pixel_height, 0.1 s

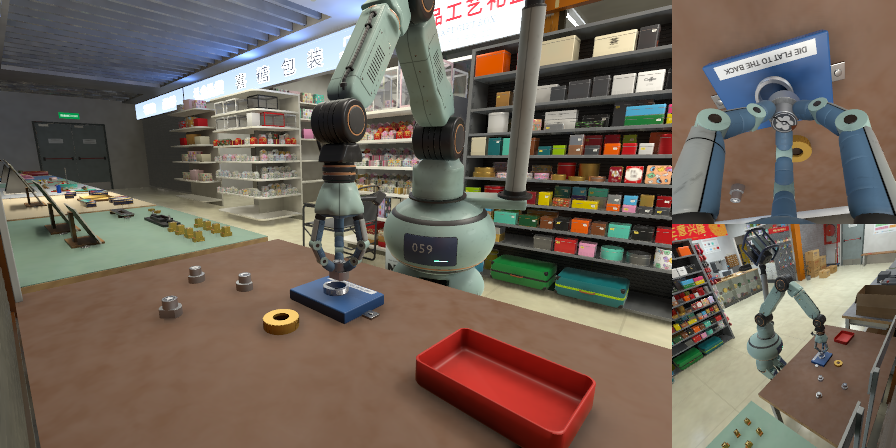R 4 197 608, -1 100 -2, 0 -2 -100, 20, tips 0 -18 146, 15 9 146, -16 9 146. Base. Camera 280, 0 20 98, 100 1 0

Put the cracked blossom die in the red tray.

R353265087488506506485t500512494i485491491m514491492 B500500500
